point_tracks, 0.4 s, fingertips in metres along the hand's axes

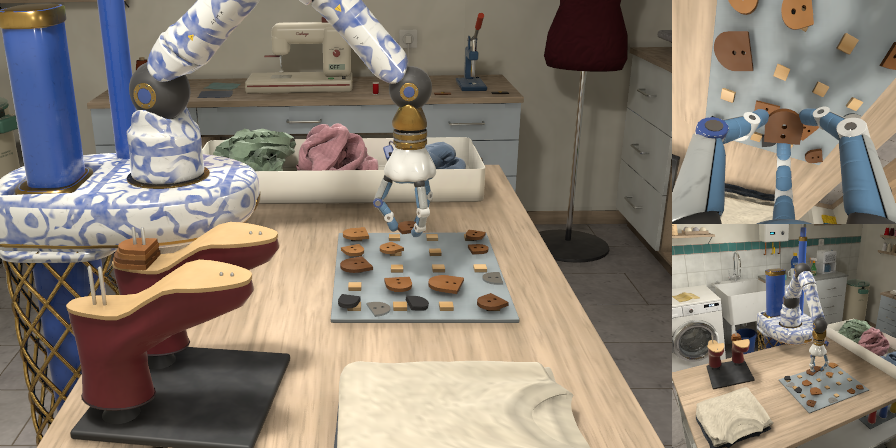R 135 1 1441, 3 94 35, 99 3 -16, 39, tips 0 -28 146, 25 14 146, -23 13 146. Base. Camera 637, -2 -93 -36
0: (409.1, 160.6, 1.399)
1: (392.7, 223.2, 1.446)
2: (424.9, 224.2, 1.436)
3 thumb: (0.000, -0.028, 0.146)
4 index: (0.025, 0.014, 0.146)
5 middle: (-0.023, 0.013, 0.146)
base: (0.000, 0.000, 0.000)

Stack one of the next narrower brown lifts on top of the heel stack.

0: (367.0, 140.7, 1.324)
1: (354.5, 208.4, 1.364)
2: (379.8, 207.2, 1.368)
3 thumb: (0.000, -0.017, 0.142)
4 index: (0.010, 0.005, 0.140)
5 middle: (-0.009, 0.005, 0.140)
